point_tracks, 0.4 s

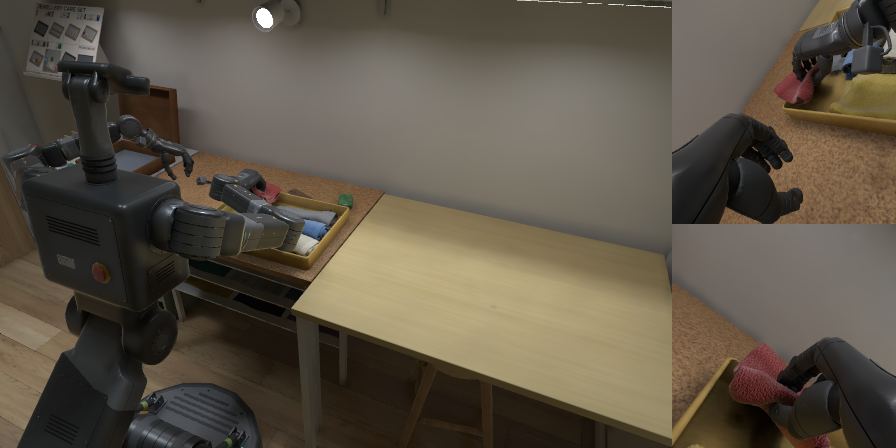R -292 -119 1634, 19 44 88, 33 -87 37, 8, tips 15 35 124, 21 58 126, 4 57 125, -13 52 122, -27 53 109. L -533 -170 1589, 11 84 52, -90 31 -31, 30, tips 15 -25 125, 21 -69 126, 4 -69 126, -12 -70 122, -27 -72 110. Base. Camera 1602, -1 -84 -54
0: (239.8, 171.0, 1.529)
1: (250.6, 192.7, 1.629)
2: (253.8, 186.1, 1.639)
3: (0.015, 0.035, 0.124)
4: (0.021, 0.058, 0.126)
5: (0.004, 0.057, 0.125)
6: (-0.013, 0.052, 0.122)
7: (-0.027, 0.053, 0.109)
10: (169.2, 140.8, 1.526)
11: (172.3, 175.6, 1.581)
12: (186.8, 171.6, 1.596)
13: (0.015, -0.025, 0.125)
14: (0.021, -0.069, 0.126)
15: (0.004, -0.069, 0.126)
16: (-0.012, -0.070, 0.122)
17: (-0.027, -0.072, 0.110)
base: (0.000, 0.000, 0.000)

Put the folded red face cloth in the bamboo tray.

0: (239.0, 173.0, 1.527)
1: (250.3, 194.0, 1.628)
2: (252.6, 189.2, 1.635)
3: (0.016, 0.049, 0.120)
4: (0.021, 0.049, 0.122)
5: (0.004, 0.052, 0.123)
6: (-0.012, 0.051, 0.122)
10: (169.2, 140.8, 1.526)
11: (172.3, 175.6, 1.581)
12: (186.9, 171.6, 1.596)
17: (-0.027, -0.073, 0.109)
